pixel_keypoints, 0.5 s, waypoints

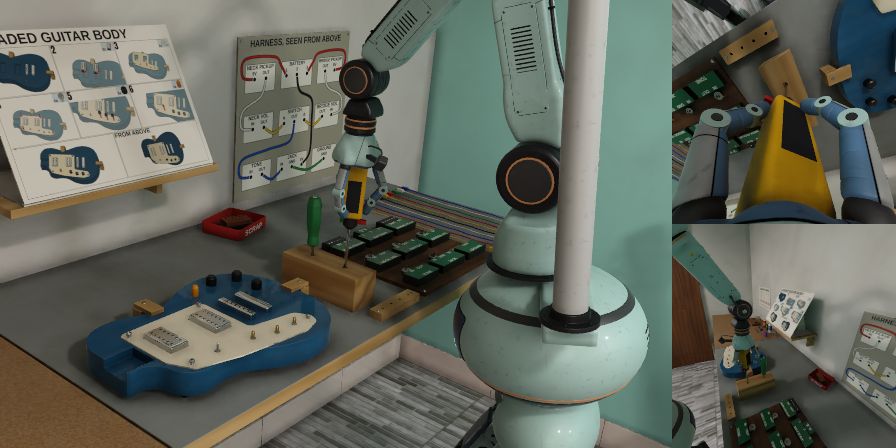R 32 -33 1479, -8 93 35, -99 -10 3, 40, tips 0 -25 145, 26 14 146, -25 14 146. Base. Camera 626, 7 -94 -34

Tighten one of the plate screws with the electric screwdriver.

R522366494527457494505454494t500521490i470485484m530485483 B500500500
